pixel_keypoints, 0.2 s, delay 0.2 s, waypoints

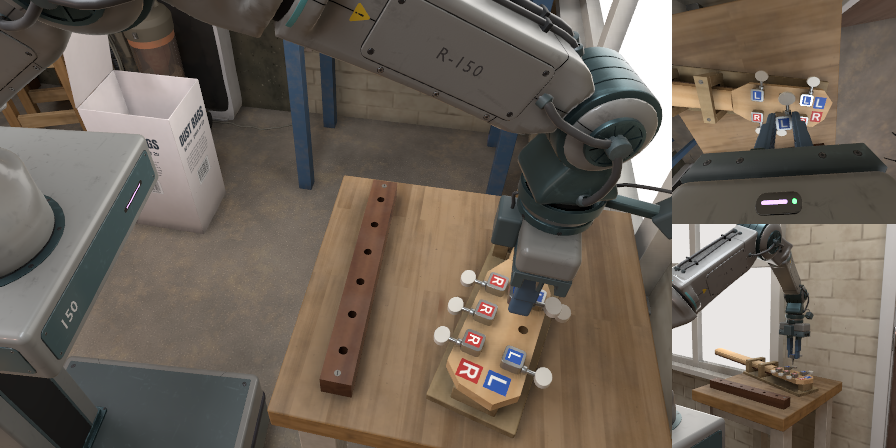R 191 69 561, 2 68 73, -29 71 -65, 22. Camera 588, -3 -68 -73

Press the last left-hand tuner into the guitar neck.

R730489506697598492693619519
